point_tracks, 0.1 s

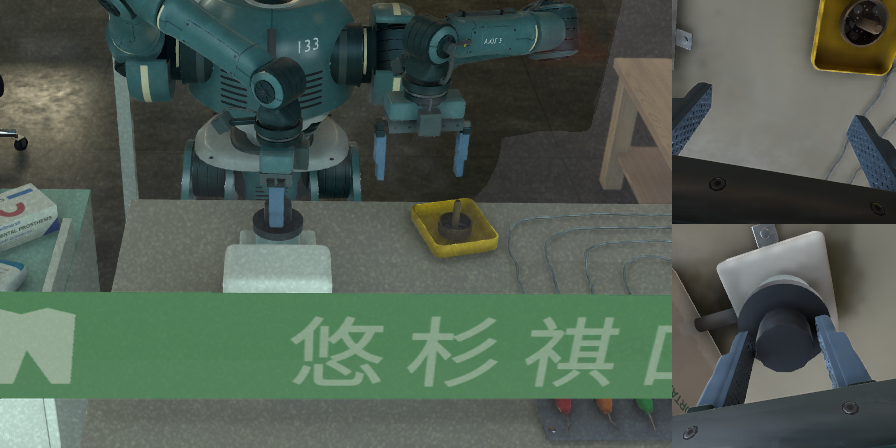R -88 -24 1683, -4 83 56, 2 -56 83, 50. L 125 -83 1685, -3 85 53, 99 -5 14, 110. Base. Camera 1032, 4 -83 -56
0: (277.2, 137.4, 1.617)
1: (275.1, 220.0, 1.654)
2: (277.9, 194.4, 1.713)
10: (424.2, 95.2, 1.622)
11: (460.3, 165.9, 1.694)
12: (375.9, 169.7, 1.676)
base: (0.000, 0.000, 0.000)

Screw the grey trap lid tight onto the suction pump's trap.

0: (276.9, 138.3, 1.616)
1: (279.0, 220.7, 1.655)
2: (274.0, 194.9, 1.712)
10: (424.2, 95.3, 1.622)
11: (460.3, 166.0, 1.694)
12: (376.0, 169.8, 1.676)
